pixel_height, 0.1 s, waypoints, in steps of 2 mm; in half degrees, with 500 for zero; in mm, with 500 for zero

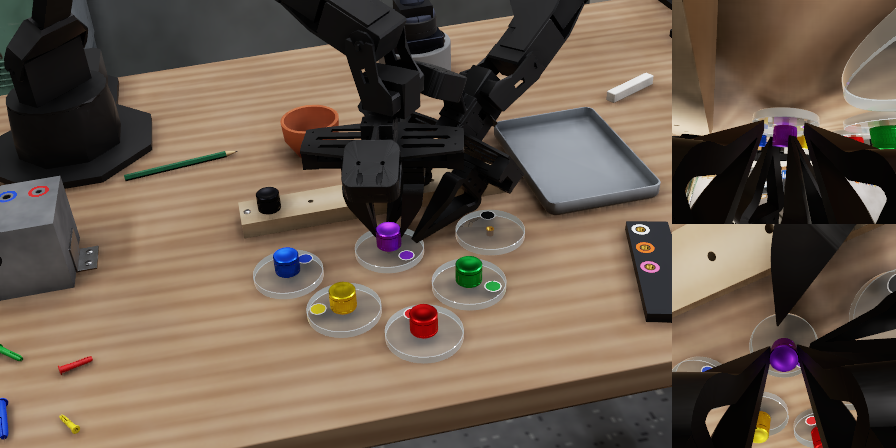R 8 506 708, 0 100 0, 99 0 -13, 23. L 27 515 726, -62 59 -51, 64 0 -77, 36. Camera 1258, -5 57 82, 100 9 0

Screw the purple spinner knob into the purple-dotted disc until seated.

R386226376500597500495 L406222371500500500501
